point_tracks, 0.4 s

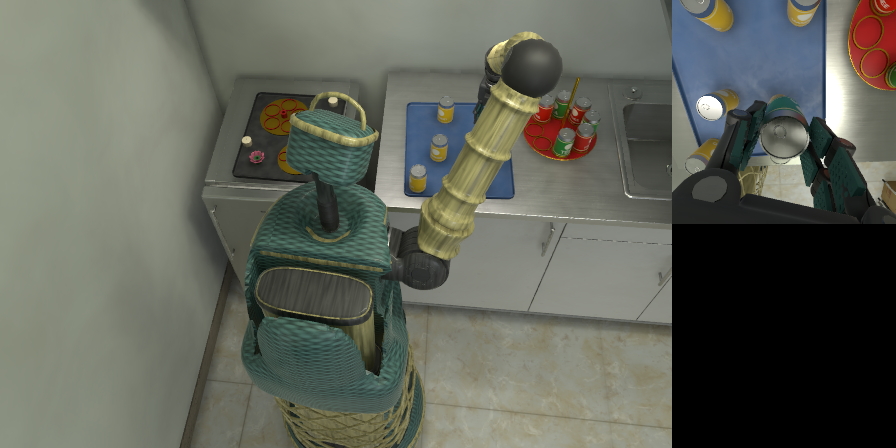R 466 -323 1846, 7 55 83, 89 35 -30, 50. Base. Camera 1602, -8 -55 -83
0: (493.6, 88.4, 1.746)
1: (476.6, 113.8, 1.857)
2: (498.9, 120.6, 1.836)
base: (0.000, 0.000, 0.000)

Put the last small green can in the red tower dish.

0: (521.5, 75.1, 1.767)
1: (504.5, 102.3, 1.875)
2: (524.5, 106.1, 1.861)
